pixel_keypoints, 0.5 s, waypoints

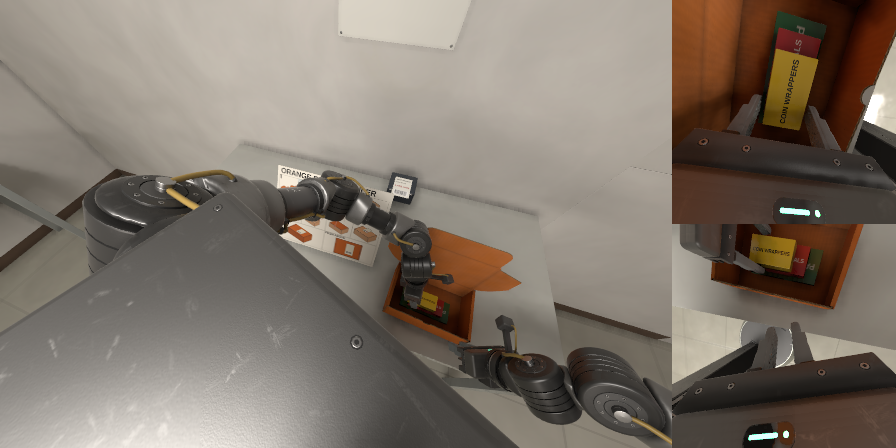R 313 315 573, -14 22 97, 99 4 13, 21. L 270 240 753, 26 63 73, -40 76 -51, 62. Base. Head 42 56. Camera 1613, 0 -56 -83

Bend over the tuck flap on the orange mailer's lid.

R660709500 L559560402562607406564571419 B500500500 E500500
